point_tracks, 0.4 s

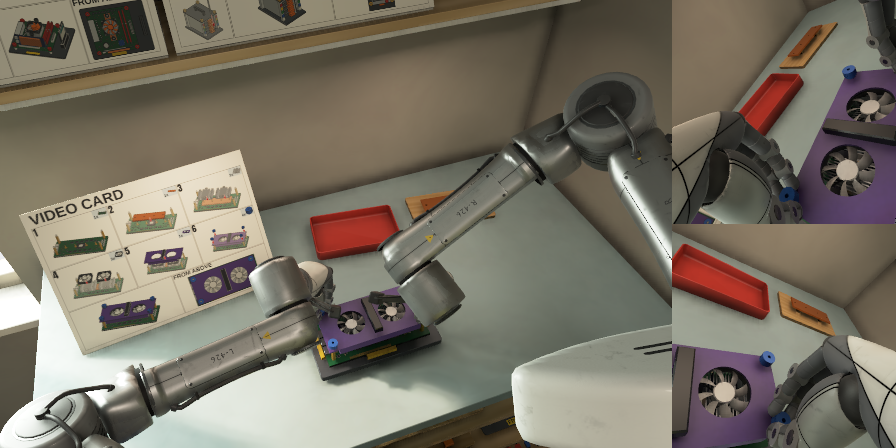R 165 169 987, 4 70 71, 28 -69 66, 6, tips 17 40 133, 25 60 134, 7 65 135, -11 46 60. L -31 165 999, 4 70 71, -29 69 -67, 9, tips 17 -38 134, 25 -64 135, 7 -63 135, -11 -46 60. Base. Camera 1734, -3 -70 -72
0: (427.4, 272.2, 0.901)
1: (420.6, 317.7, 0.978)
2: (423.0, 306.6, 0.996)
3: (0.017, 0.040, 0.133)
4: (0.025, 0.060, 0.134)
5: (0.007, 0.065, 0.135)
6: (-0.011, 0.046, 0.060)
10: (314.7, 268.7, 0.914)
11: (316.3, 314.9, 0.989)
12: (321.0, 302.9, 1.009)
13: (0.017, -0.038, 0.134)
14: (0.025, -0.064, 0.135)
15: (0.007, -0.063, 0.135)
16: (-0.011, -0.046, 0.060)
base: (0.000, 0.000, 0.000)

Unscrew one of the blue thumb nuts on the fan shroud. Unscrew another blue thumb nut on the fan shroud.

0: (429.4, 272.4, 0.902)
1: (427.2, 315.5, 0.982)
2: (419.7, 308.8, 0.993)
3: (0.017, 0.045, 0.132)
5: (0.007, 0.061, 0.134)
10: (316.3, 268.2, 0.914)
11: (322.9, 311.2, 0.995)
12: (316.7, 304.5, 1.006)
13: (0.016, -0.041, 0.133)
14: (0.026, -0.062, 0.135)
15: (0.007, -0.062, 0.135)
base: (0.000, 0.000, 0.001)
